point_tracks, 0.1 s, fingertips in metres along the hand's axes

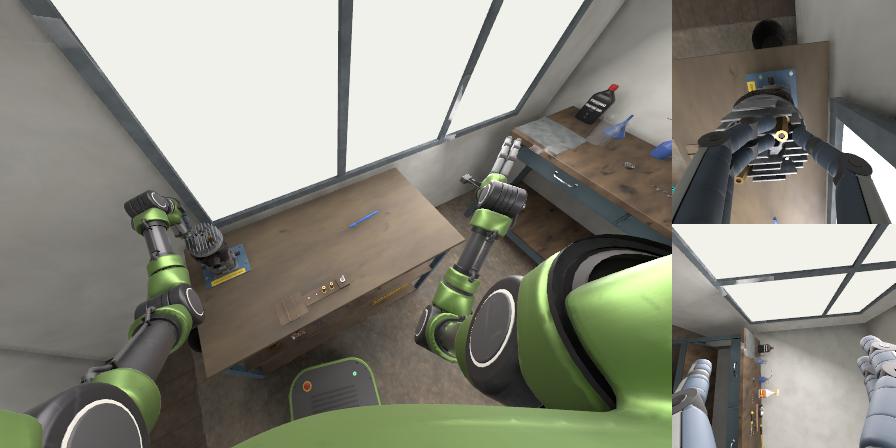R 488 -180 726, 46 -73 51, 0 -57 -82, 126, tips 0 -87 139, 12 86 140, -12 85 140. L -559 23 900, 0 57 82, -28 -79 55, 18, tips 0 18 145, 12 -17 146, -12 -17 146. Base. Camera 1029, 0 -57 -82
0: (489.7, 190.0, 0.665)
1: (482.7, 181.2, 0.786)
2: (509.3, 143.9, 0.666)
3 thumb: (0.000, -0.087, 0.139)
4 index: (0.012, 0.086, 0.140)
5 middle: (-0.012, 0.085, 0.140)
10: (169.2, 209.4, 0.802)
11: (187.6, 225.1, 0.911)
12: (187.0, 233.1, 0.890)
13 thumb: (0.000, 0.018, 0.145)
14 index: (0.012, -0.017, 0.146)
15 middle: (-0.012, -0.017, 0.146)
base: (0.000, 0.000, 0.000)

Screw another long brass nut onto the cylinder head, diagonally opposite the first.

0: (489.7, 190.0, 0.665)
1: (482.7, 181.1, 0.785)
2: (509.2, 143.9, 0.666)
4 index: (0.012, 0.087, 0.139)
5 middle: (-0.012, 0.086, 0.139)
10: (169.4, 209.7, 0.804)
11: (187.7, 225.3, 0.913)
12: (187.1, 233.3, 0.892)
